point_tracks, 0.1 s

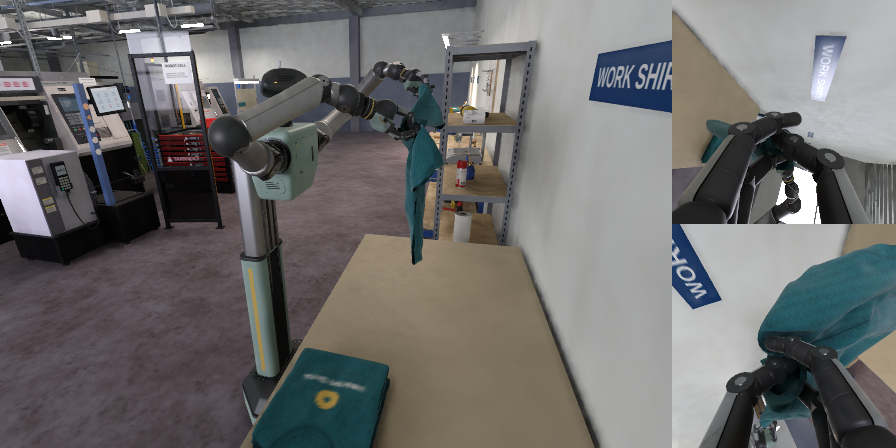R 234 -289 1080, 88 26 39, -42 80 42, 0, tips 0 7 139, 23 -10 139, 0 18 151, -23 -9 141. L 368 -543 1430, 41 60 -69, 12 -78 -61, 0, tips 0 -5 139, 23 9 139, 0 -18 150, -23 5 141. Base. Camera 822, -3 -93 -36
0: (379.1, 112.9, 1.034)
1: (413.8, 124.7, 1.076)
2: (410.5, 130.8, 1.085)
3: (0.000, 0.007, 0.139)
4: (0.023, -0.010, 0.139)
5: (0.000, 0.018, 0.151)
6: (-0.023, -0.009, 0.141)
10: (410.0, 78.2, 1.513)
11: (427.3, 85.3, 1.424)
12: (425.9, 90.4, 1.436)
13: (0.000, -0.005, 0.139)
14: (0.023, 0.009, 0.139)
15: (0.000, -0.018, 0.150)
16: (-0.023, 0.005, 0.141)
base: (0.000, 0.000, 0.000)

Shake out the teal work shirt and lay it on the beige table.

0: (381.2, 102.2, 1.024)
1: (418.7, 113.4, 1.052)
2: (415.7, 119.9, 1.060)
3: (0.000, 0.023, 0.127)
4: (0.023, -0.013, 0.139)
5: (0.000, -0.014, 0.137)
6: (-0.023, -0.012, 0.139)
10: (410.6, 81.8, 1.521)
11: (430.2, 89.2, 1.438)
12: (428.7, 94.1, 1.450)
13: (0.000, -0.021, 0.127)
15: (0.000, 0.011, 0.137)
16: (-0.023, 0.010, 0.139)
